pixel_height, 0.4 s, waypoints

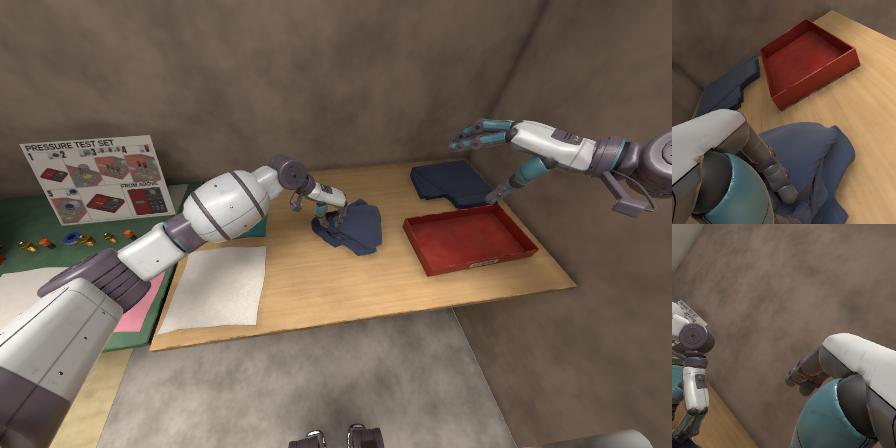R 304 309 408, -42 82 39, -59 -57 56, 119, tips 21 -14 152, 30 130 154, 6 130 154. L -13 601 510, 0 100 0, -96 0 -29, 14, tips 21 -38 153, 30 -71 155, 6 -74 155. Base. Camera 695, 0 77 64, 100 0 0

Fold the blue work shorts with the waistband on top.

R475170386t500500500i500500500m500500500 L331221094500500500486t500492500i500511500m500509500 B500500500
